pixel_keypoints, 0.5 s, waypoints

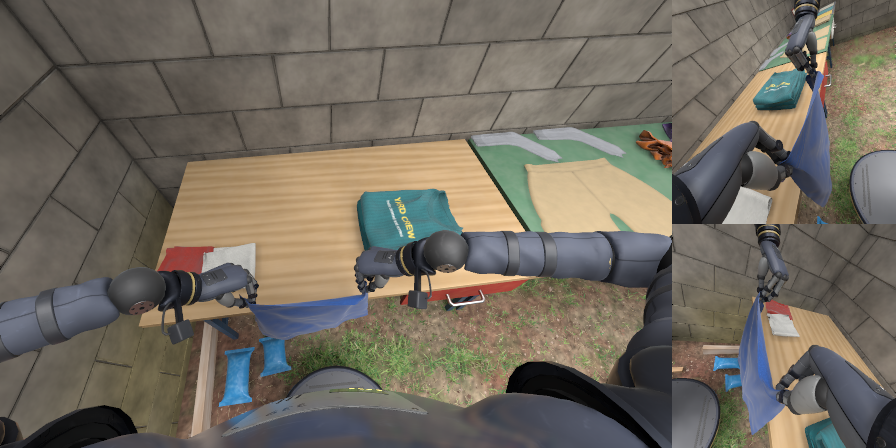R 67 151 600, -13 69 71, -90 -39 22, 0, tips 10 40 124, 17 51 125, 6 45 63, -10 43 56, -22 42 51. L -195 176 581, 17 65 74, -71 60 -36, 0, tips 13 -42 124, 24 -47 124, 6 -50 127, -10 -43 56, -22 -42 51. Base. Head -5 55. Camera 1596, 0 -57 -82

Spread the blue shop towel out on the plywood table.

R538532535528573545521567546t509534483i507467481m500499501r500500500l501499500 L389558537412594548417584548t506469484i494514493m498518489r500500500l500500500 B500500500 E501500
